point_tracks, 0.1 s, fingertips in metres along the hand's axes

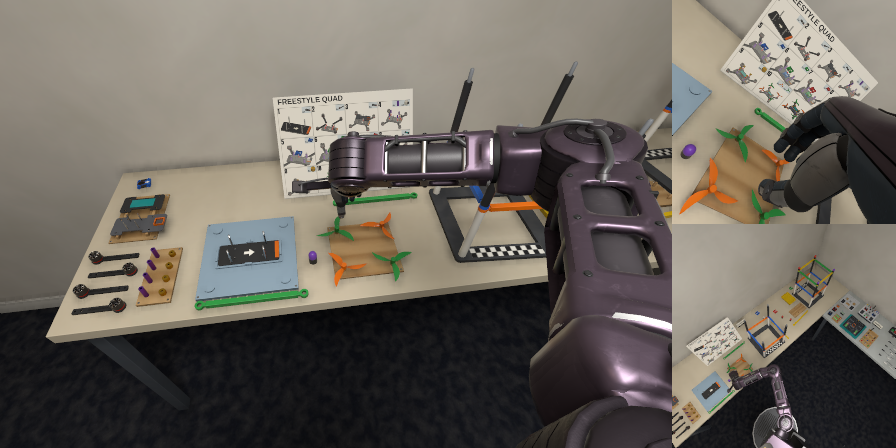R 10 -36 651, 1 67 74, -2 -74 67, 27, tips 13 20 104, 17 59 105, 3 59 105, -10 60 102, -24 61 92. Base. Head -23 47. Camera 1481, 0 -68 -73
0: (339.9, 154.4, 0.562)
1: (340.4, 213.4, 0.636)
2: (339.7, 196.5, 0.667)
3 thumb: (0.013, 0.020, 0.104)
4 index: (0.017, 0.059, 0.105)
5 middle: (0.003, 0.059, 0.105)
6 ring: (-0.010, 0.060, 0.102)
7 little: (-0.024, 0.061, 0.092)
base: (0.000, 0.000, 0.000)
head: (-0.399, 0.821)

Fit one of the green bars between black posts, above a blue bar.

0: (315.1, 178.3, 0.581)
1: (318.4, 232.9, 0.655)
2: (318.3, 215.5, 0.686)
3 thumb: (0.013, 0.019, 0.104)
4 index: (0.017, 0.060, 0.105)
head: (-0.399, 0.823)
